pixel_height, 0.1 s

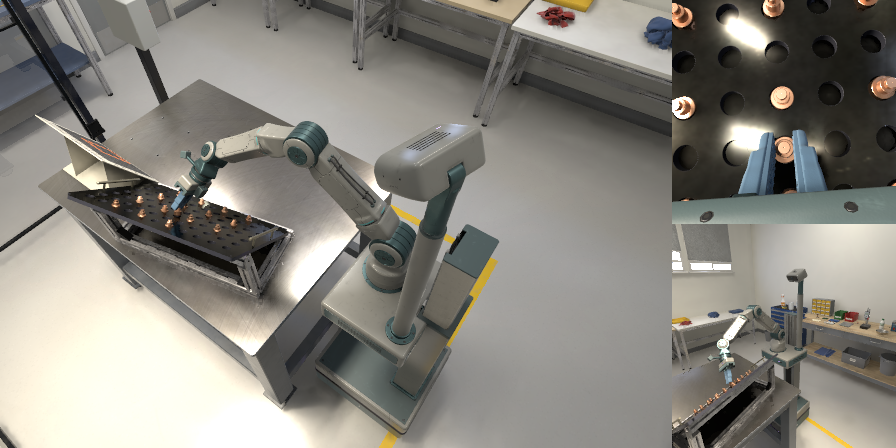R -522 1044 834, -65 67 -36, 31 67 68, 15. Base. Camera 1284, -1 81 59, 100 1 0

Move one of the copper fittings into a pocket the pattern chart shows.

R177206235500501500485 B500500500
